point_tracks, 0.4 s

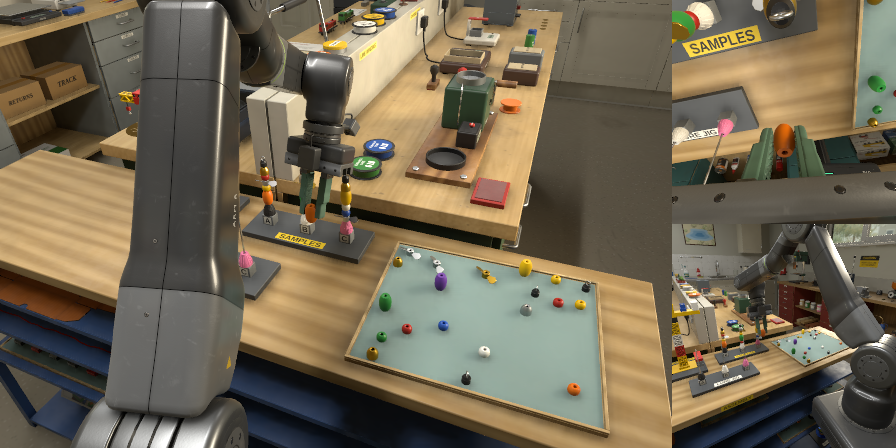R -41 -26 856, -14 94 30, 86 27 -43, 21. Base. Camera 624, -3 -82 -58
0: (320.7, 140.6, 0.820)
1: (302.0, 205.1, 0.865)
2: (321.5, 211.0, 0.848)
base: (0.000, 0.000, 0.000)

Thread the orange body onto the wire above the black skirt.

0: (264.1, 120.9, 0.822)
1: (248.5, 185.8, 0.868)
2: (263.0, 191.3, 0.851)
